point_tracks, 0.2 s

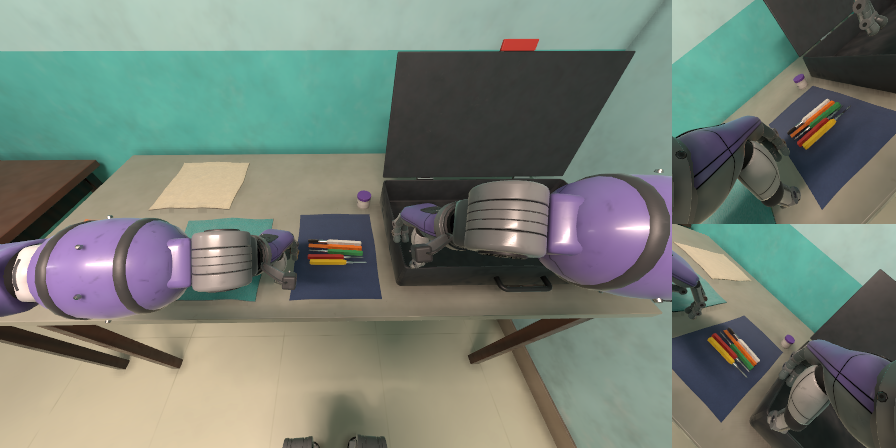R 143 51 445, 3 66 75, -21 -73 65, 46, tips 15 16 124, 24 79 125, 6 76 125, -10 40 66. L -110 96 495, 0 66 76, -17 74 -65, 46, tips 15 -17 125, 24 -78 126, 6 -77 126, -10 -40 66. Base. Head 0 49. Camera 520, 0 -66 -75
0: (423.2, 205.1, 0.355)
1: (414.2, 262.6, 0.423)
2: (400.3, 235.6, 0.466)
3: (0.015, 0.016, 0.124)
4: (0.024, 0.079, 0.125)
5: (0.006, 0.076, 0.125)
6: (-0.010, 0.040, 0.066)
10: (274.4, 232.7, 0.404)
11: (280.6, 280.1, 0.474)
12: (289.9, 254.1, 0.516)
13: (0.015, -0.017, 0.125)
14: (0.024, -0.078, 0.126)
15: (0.006, -0.077, 0.126)
16: (-0.010, -0.040, 0.066)
base: (0.000, 0.000, 0.000)
head: (0.001, 0.852)

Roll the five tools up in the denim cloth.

0: (411.7, 211.9, 0.358)
1: (403.0, 266.7, 0.429)
2: (391.5, 241.3, 0.469)
3: (0.015, 0.018, 0.124)
4: (0.024, 0.075, 0.125)
5: (0.006, 0.073, 0.125)
6: (-0.010, 0.040, 0.065)
10: (275.6, 233.8, 0.405)
11: (282.0, 279.7, 0.477)
12: (290.5, 256.0, 0.515)
13: (0.016, -0.024, 0.123)
14: (0.023, -0.074, 0.125)
15: (0.006, -0.073, 0.124)
16: (-0.010, -0.040, 0.065)
